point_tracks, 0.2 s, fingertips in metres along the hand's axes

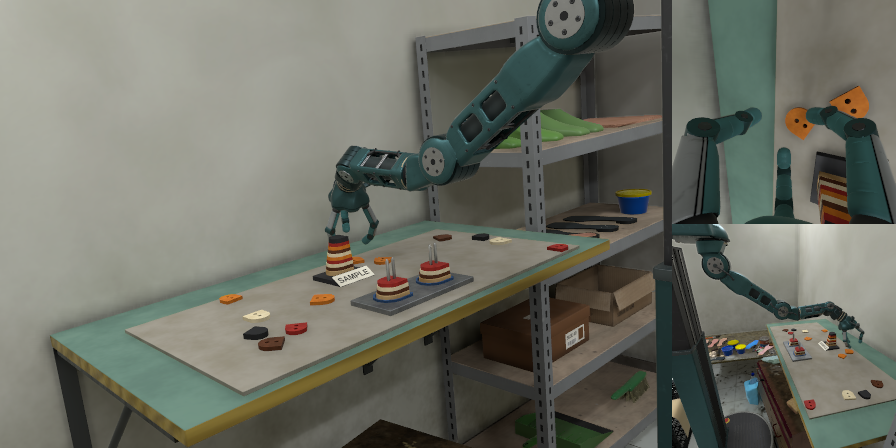R 34 29 1566, 4 84 54, 21 52 -82, 60, tips 0 -39 152, 33 19 153, -33 19 152. Base. Camera 409, -11 -97 -20
0: (347.7, 192.4, 1.501)
1: (345.2, 226.3, 1.600)
2: (352.8, 244.1, 1.533)
3 thumb: (0.000, -0.039, 0.152)
4 index: (0.033, 0.019, 0.153)
5 middle: (-0.033, 0.019, 0.152)
base: (0.000, 0.000, 0.000)

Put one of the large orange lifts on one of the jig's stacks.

0: (348.2, 197.7, 1.504)
1: (345.6, 231.1, 1.602)
2: (353.3, 249.2, 1.535)
4 index: (0.034, 0.019, 0.152)
5 middle: (-0.033, 0.020, 0.152)
base: (0.000, 0.000, -0.001)
